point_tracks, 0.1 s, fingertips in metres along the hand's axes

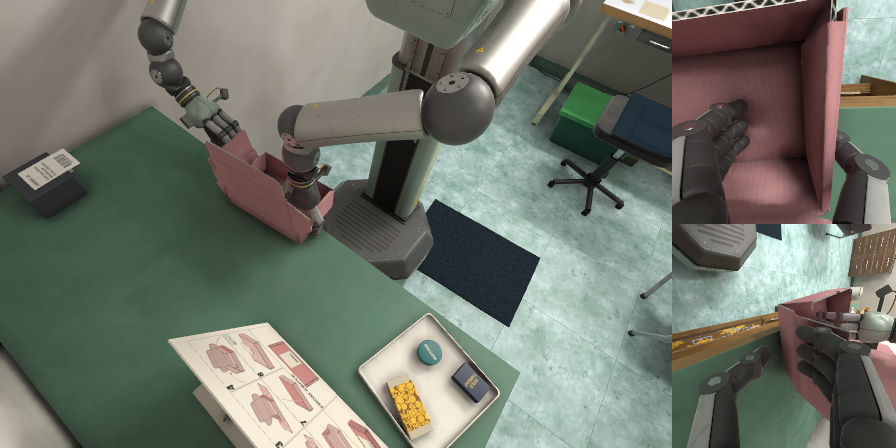R -278 -206 978, 60 72 34, 58 -10 -81, 28, tips 0 -24 145, 23 22 147, 0 22 146, -23 22 147. L -85 -15 930, -6 55 83, 71 61 -35, 80, tips 0 49 145, 23 -48 147, 0 -48 147, -23 -48 147. Base. Camera 1577, 7 -54 -84
0: (198.9, 109.0, 0.937)
1: (228.4, 148.5, 0.997)
2: (234.6, 143.6, 0.959)
3 thumb: (0.000, -0.024, 0.145)
4 index: (0.023, 0.022, 0.147)
5 middle: (0.000, 0.022, 0.146)
6 ring: (-0.023, 0.022, 0.147)
10: (300.9, 187.4, 0.830)
11: (315.2, 229.0, 0.913)
12: (288.4, 205.4, 0.947)
13 thumb: (0.000, 0.049, 0.145)
14 index: (0.023, -0.048, 0.147)
15 middle: (0.000, -0.048, 0.147)
16 ring: (-0.023, -0.048, 0.147)
base: (0.000, 0.000, 0.000)

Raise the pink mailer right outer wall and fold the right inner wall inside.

0: (203.5, 113.0, 0.917)
1: (233.4, 153.0, 0.978)
2: (240.0, 148.2, 0.939)
3 thumb: (0.000, -0.023, 0.145)
5 middle: (0.000, 0.023, 0.146)
6 ring: (-0.023, 0.023, 0.147)
10: (300.6, 188.2, 0.836)
11: (316.1, 230.4, 0.916)
12: (288.1, 206.1, 0.954)
13 thumb: (0.000, 0.050, 0.145)
14 index: (0.023, -0.049, 0.147)
15 middle: (0.000, -0.053, 0.147)
